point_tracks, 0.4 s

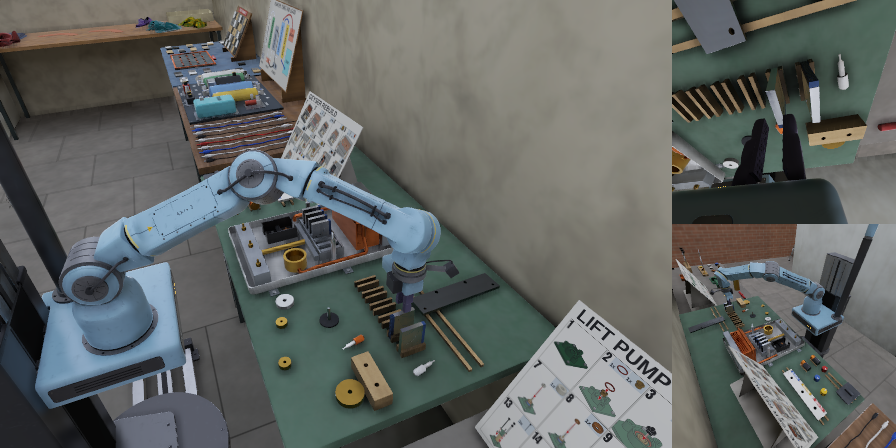R 149 174 916, 2 83 56, 38 51 -77, 18. Base. Camera 772, -3 -82 -57
0: (409.1, 260.2, 0.849)
1: (400.2, 298.1, 0.931)
2: (409.1, 309.8, 0.902)
base: (0.000, 0.000, 0.000)

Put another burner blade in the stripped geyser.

0: (406.7, 273.4, 0.867)
1: (400.5, 311.5, 0.944)
2: (405.1, 317.8, 0.928)
